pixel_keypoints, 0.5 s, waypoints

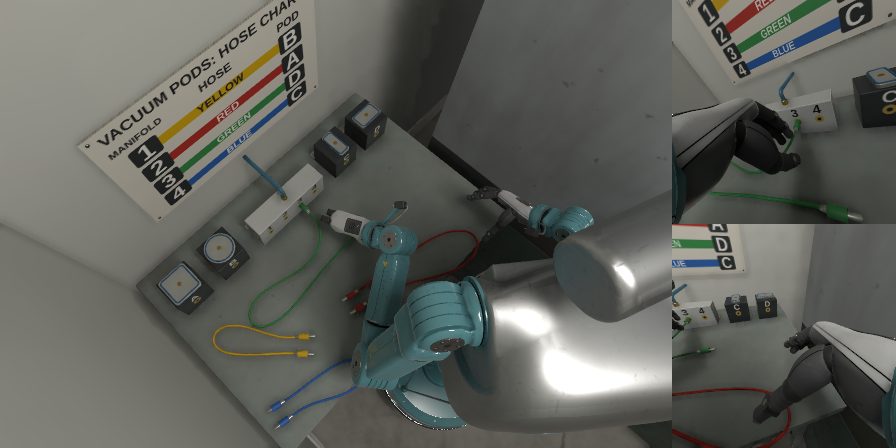R 367 -17 1130, -63 39 68, -18 -92 36, 96, tips 15 -12 123, 21 106 124, 4 106 125. L 10 -11 1161, -17 -4 98, 95 25 17, 25, tips 15 -27 125, 24 -67 126, 7 -67 125. Base. Camera 1181, 1 -35 -94

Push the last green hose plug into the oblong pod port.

R683459500 L528514504526515504512494503t500500500i500500500m500500500 B500500500
